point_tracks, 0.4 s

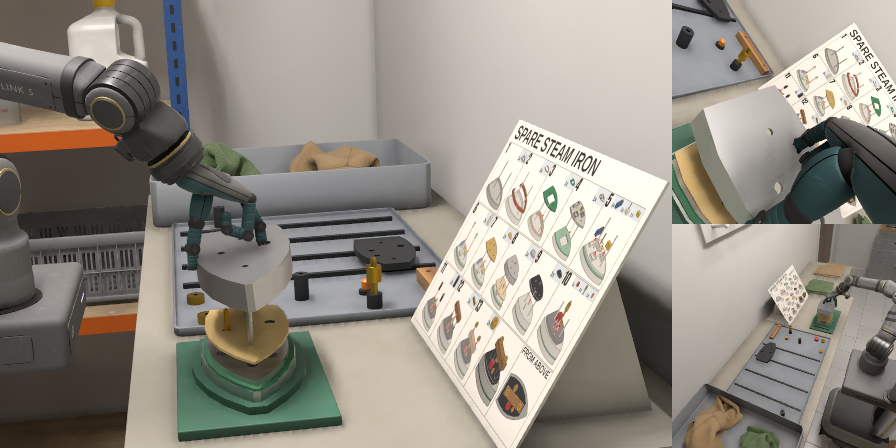R -122 36 1196, 5 98 18, 94 -10 32, 46, tips 11 -2 105, 12 76 104, 6 38 53. Base. Camera 467, -4 -97 -24
0: (220.8, 150.1, 1.174)
1: (199.3, 258.3, 1.185)
2: (255.9, 251.7, 1.206)
3: (0.011, -0.002, 0.105)
4: (0.012, 0.076, 0.104)
5: (0.006, 0.038, 0.053)
base: (0.000, 0.000, 0.000)

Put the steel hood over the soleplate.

0: (228.9, 145.3, 1.179)
1: (205.8, 251.8, 1.184)
2: (249.3, 250.3, 1.203)
3: (0.012, 0.035, 0.103)
4: (0.014, 0.046, 0.101)
